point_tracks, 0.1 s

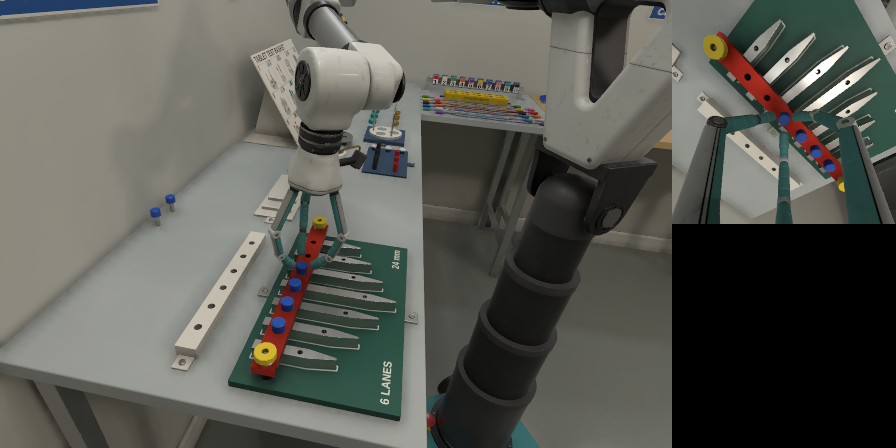R -56 57 650, -16 81 56, 14 58 -80, 30, tips 0 -21 199, 18 11 199, -18 11 199. Base. Camera 473, 7 -84 -54
0: (310.6, 196.2, 0.583)
1: (300.6, 247.9, 0.670)
2: (302.6, 267.1, 0.630)
3: (0.000, -0.021, 0.199)
4: (0.018, 0.011, 0.199)
5: (-0.018, 0.011, 0.199)
base: (0.000, 0.000, 0.000)

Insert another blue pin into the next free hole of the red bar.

0: (311.0, 187.8, 0.576)
1: (300.9, 241.1, 0.663)
2: (303.0, 260.2, 0.623)
5: (-0.018, 0.010, 0.199)
